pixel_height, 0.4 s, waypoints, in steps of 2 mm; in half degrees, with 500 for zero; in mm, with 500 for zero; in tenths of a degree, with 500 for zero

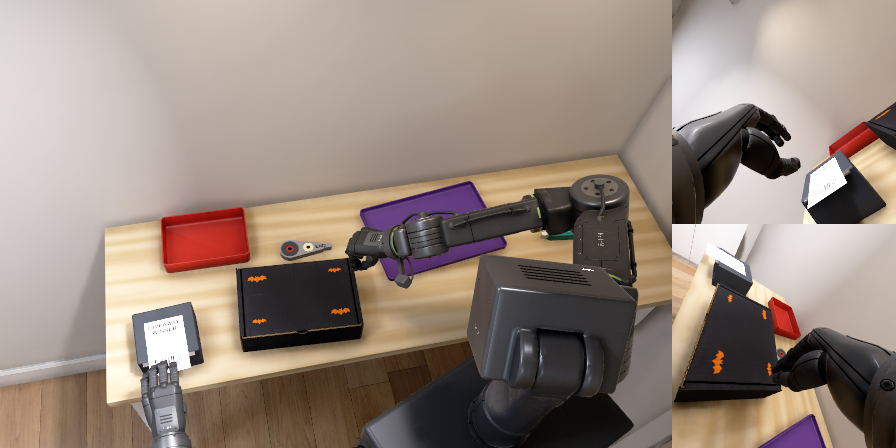R 92 1101 630, -10 99 4, -92 -11 39, 0, tips 12 34 105, 18 42 105, 3 41 105, -10 43 102, -23 44 92. L -240 1086 388, -20 59 79, 14 81 -57, 26, tips 13 -20 104, 18 -59 105, 3 -59 105, -11 -59 102, -23 -61 92. Base. Camera 2054, 4 83 55, 100 -4 0

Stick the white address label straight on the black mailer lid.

R357264477t501504499i500497499m500499499r500500500 L168382459503497501501t500500500i500500500m500500500l500500500 B500500500
